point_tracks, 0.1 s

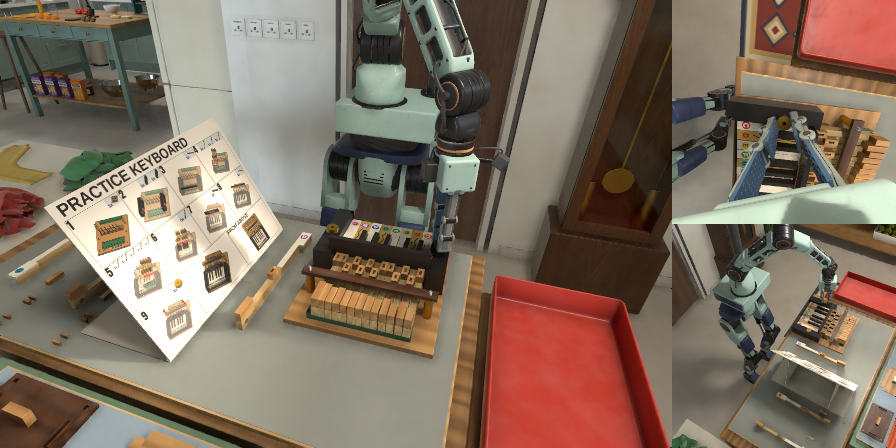R 207 26 836, 1 85 53, 8 53 -85, 23. Base. Camera 579, 0 -84 -54
0: (448.6, 181.2, 0.772)
1: (437.6, 230.3, 0.854)
2: (444.0, 242.5, 0.818)
base: (0.000, 0.000, 0.000)

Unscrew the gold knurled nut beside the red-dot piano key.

0: (448.8, 182.9, 0.773)
1: (438.4, 233.4, 0.850)
2: (442.9, 242.3, 0.823)
